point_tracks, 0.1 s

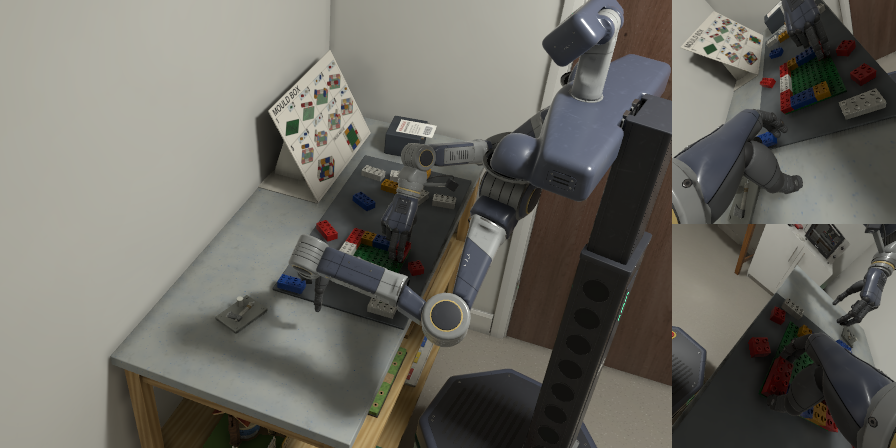R 169 61 1920, -3 79 61, -40 55 -73, 58, tips 15 10 124, 23 83 125, 6 83 125, -10 43 56, -22 41 51. L -37 159 1724, -3 79 61, -8 61 -79, 72, tips 14 -3 124, 24 -90 125, 6 -90 126, -10 -40 66, -21 -39 59. Base. Camera 1269, 3 -79 -62
0: (405.0, 209.4, 1.846)
1: (406.0, 238.2, 1.948)
2: (395.9, 255.7, 1.892)
3: (0.015, 0.010, 0.124)
4: (0.023, 0.083, 0.125)
5: (0.006, 0.083, 0.125)
6: (-0.010, 0.043, 0.056)
7: (-0.022, 0.041, 0.051)
10: (319.9, 251.9, 1.651)
11: (317.1, 305.7, 1.688)
12: (320.9, 278.6, 1.761)
13: (0.014, -0.003, 0.124)
14: (0.024, -0.090, 0.125)
15: (0.006, -0.090, 0.126)
16: (-0.010, -0.040, 0.066)
17: (-0.021, -0.039, 0.059)
base: (0.000, 0.000, 0.000)

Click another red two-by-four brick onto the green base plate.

0: (405.0, 209.1, 1.850)
1: (405.0, 239.4, 1.947)
2: (396.8, 253.5, 1.901)
3: (0.016, 0.041, 0.119)
4: (0.022, 0.065, 0.123)
5: (0.006, 0.067, 0.122)
6: (-0.010, 0.044, 0.055)
7: (-0.021, 0.041, 0.051)
10: (319.8, 251.9, 1.651)
11: (317.0, 305.7, 1.688)
12: (320.8, 278.6, 1.761)
16: (-0.010, -0.040, 0.065)
